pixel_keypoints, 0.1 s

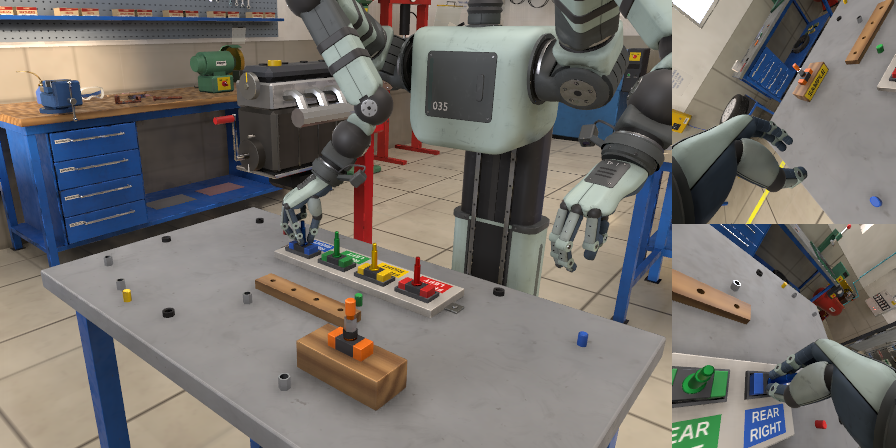R -61 25 1017, 3 95 32, -99 7 -11, 6, tips 13 27 105, 19 43 106, 5 47 104, -8 36 49. L 289 38 653, 1 94 34, 84 -19 51, 34, tips 13 -16 104, 20 -62 105, 5 -63 105, -9 -34 55. Base. Camera 411, 0 -94 -34

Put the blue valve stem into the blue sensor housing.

R463420499478514500454516498t500491499i499518498m500515500r500499504 L755399500754538502725554498t500501500i500500500m500500500r501501500 B500500500
